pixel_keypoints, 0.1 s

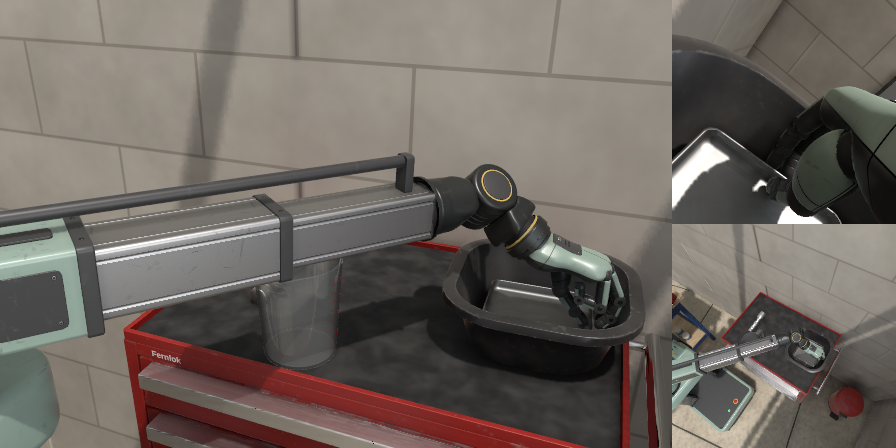R 352 133 890, 24 93 28, 92 -13 -37, 6, tips 17 40 123, 25 61 126, 10 60 125, -10 43 56. Camera 525, 0 -91 -40

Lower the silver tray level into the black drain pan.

R738522500735641503765638497t498488502i499502500m499505500r500499505
